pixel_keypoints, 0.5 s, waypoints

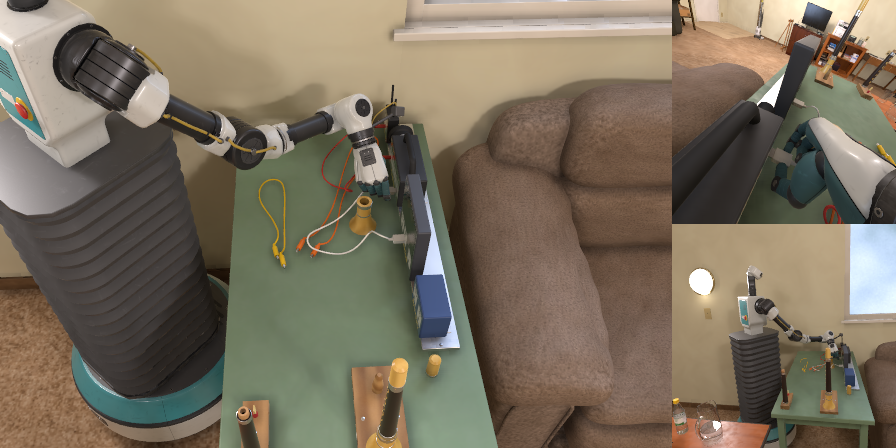R 128 -77 1545, 32 64 70, 8 72 -69, 7, tips 19 32 106, 18 63 108, 6 45 64, -10 43 56, -22 42 51. Base. Camera 1922, 1 -65 -76

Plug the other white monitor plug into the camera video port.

R539401500552448498552456502t504530479i507473479m500500499r500500499l500500499 B500500500
